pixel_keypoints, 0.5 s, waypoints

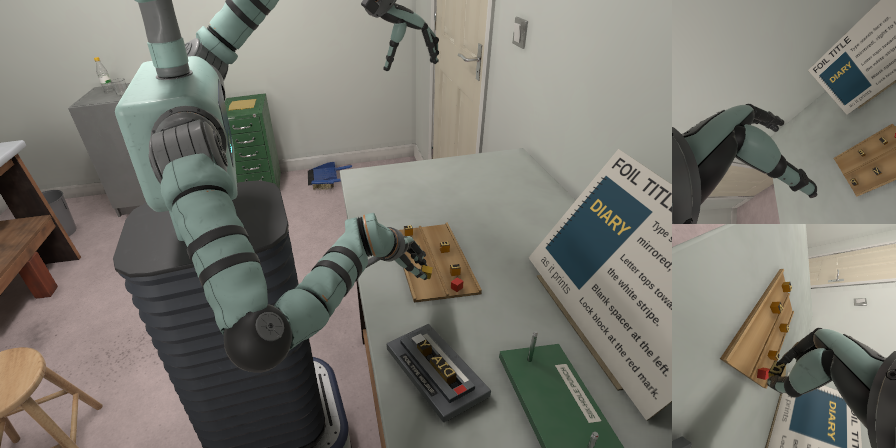R 184 98 938, 66 70 28, 26 -56 79, 7, tips 13 25 104, 13 54 105, 5 36 56. L 150 -325 892, 10 82 56, -97 20 -12, 81, tips 13 10 103, 18 -89 104, 3 -90 105. Base. Camera 1554, -10 -82 -56

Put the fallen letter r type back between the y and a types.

R569519418590585461586576456t501508497i501492498m500501496 L573159500550263500597252500 B500500500
